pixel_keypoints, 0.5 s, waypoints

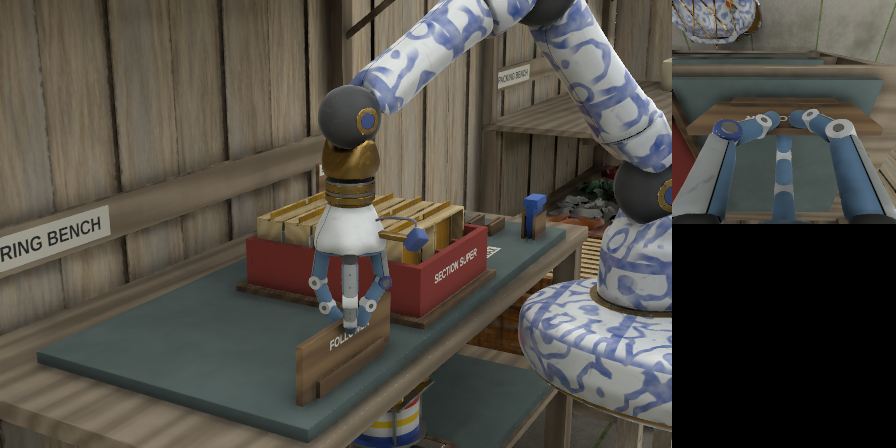R 18 116 1136, 1 96 28, -88 14 -46, 15, tips 0 -14 147, 14 8 147, -15 8 147. Base. Camera 1373, -1 -96 -27

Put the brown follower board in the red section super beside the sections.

R513500500522635498504641501t500502499i492495500m500500500 B500500500
